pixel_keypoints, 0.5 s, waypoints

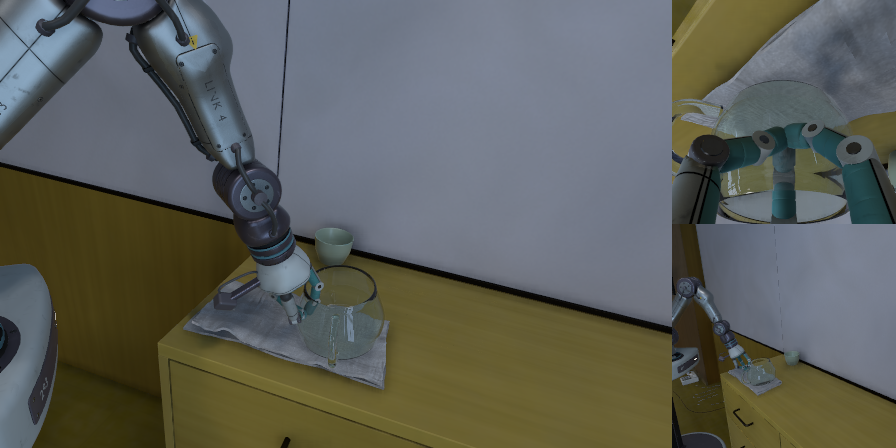R -51 133 578, 23 77 59, -6 -59 80, 0, tips 0 -3 117, 5 3 119, -9 5 122. Camera 1180, 13 -90 -41

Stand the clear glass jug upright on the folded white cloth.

R441544499466640496466621502t500498500i502501500m498501500
